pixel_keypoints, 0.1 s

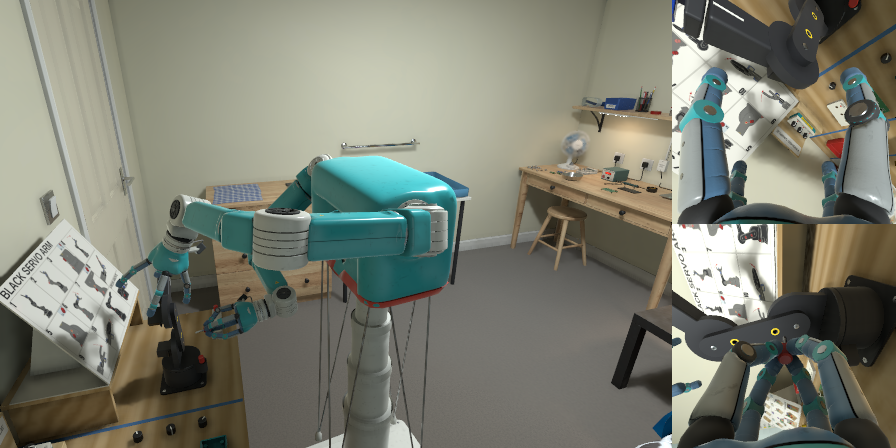R -339 280 1062, -91 28 -30, 37 88 -31, 8, tips 0 -11 124, 13 0 123, 0 10 124, -9 0 123. L -412 153 900, -49 83 27, 83 33 45, 126, tips 0 73 123, 73 0 123, 0 -72 124, -73 0 123. Base. Camera 1595, 0 -93 -38

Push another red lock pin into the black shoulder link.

R414642491368654484369665486t500515491i480500488m500477486r519500488 L339535500t500500500i500500500m500500500 B500500500
